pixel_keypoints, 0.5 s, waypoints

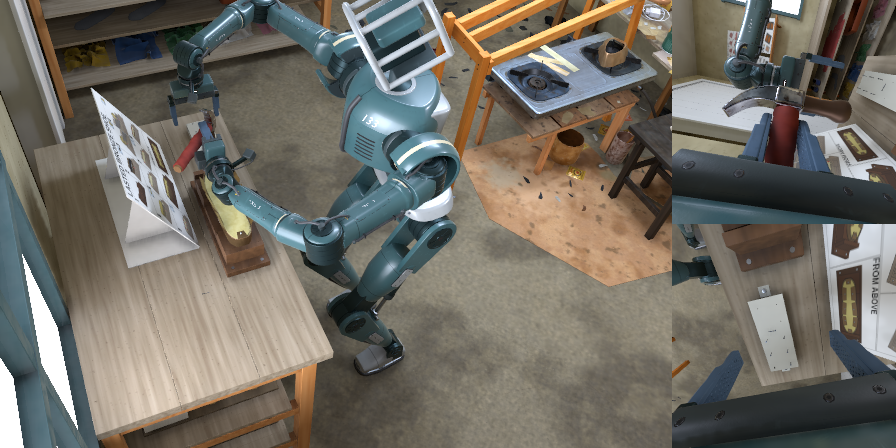R -398 -307 1933, -6 64 77, -92 27 -30, 107. L -341 -237 1750, -39 -74 55, -10 62 77, 31. Base. Camera 1476, 7 -64 -77

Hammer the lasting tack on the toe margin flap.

R356287500 L381411496368367490368357503 B500500500
